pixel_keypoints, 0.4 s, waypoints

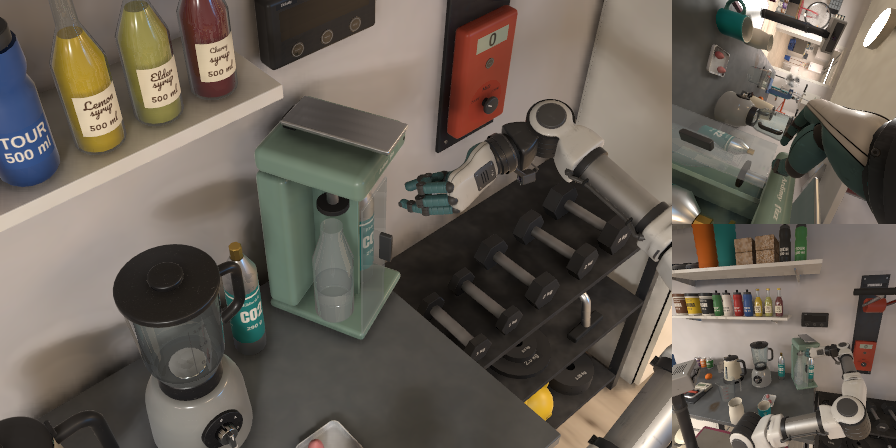R 117 -46 1237, -90 7 42, -27 67 -69, 14, tips 15 25 124, 15 66 126, 6 43 74, -10 40 66. Camera 2054, -2 -72 -69

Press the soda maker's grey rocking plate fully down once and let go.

R653351449583363463578377469t500506500i501490500m500501499r500500499
